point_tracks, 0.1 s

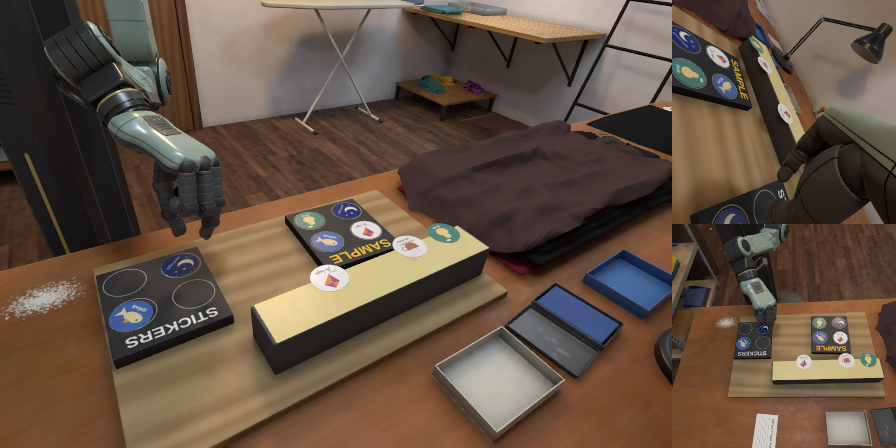R -208 3 576, 1 96 30, 95 9 -30, 12, tips 19 34 148, 21 78 150, 8 53 90, -14 48 80. Base. Camera 457, 6 -82 -58
0: (181.0, 140.4, 0.540)
1: (181.7, 223.8, 0.581)
2: (200.3, 225.8, 0.571)
3: (0.019, 0.034, 0.148)
4: (0.021, 0.078, 0.150)
5: (0.008, 0.053, 0.090)
6: (-0.014, 0.048, 0.080)
base: (0.000, 0.000, 0.000)

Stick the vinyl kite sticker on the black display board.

0: (190.0, 142.7, 0.534)
1: (203.1, 227.8, 0.573)
2: (221.1, 226.9, 0.561)
4: (0.020, 0.077, 0.150)
5: (0.008, 0.053, 0.089)
